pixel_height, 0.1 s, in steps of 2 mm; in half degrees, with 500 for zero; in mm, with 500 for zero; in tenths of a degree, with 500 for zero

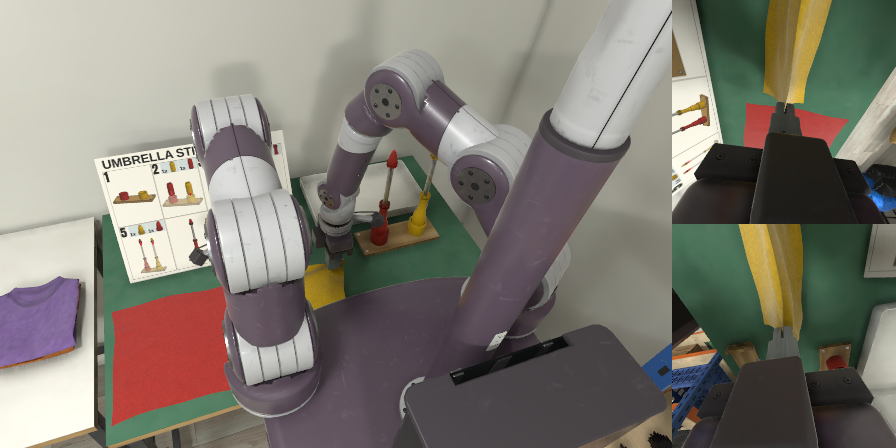R 34 808 627, 0 100 0, -31 0 95, 2. L -147 809 570, 0 100 0, 31 0 -95, 2. Base. Camera 1680, 4 74 68, 100 -5 0

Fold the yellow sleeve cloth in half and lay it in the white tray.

R330248449500500500499 L245267448500500500499 B500500500
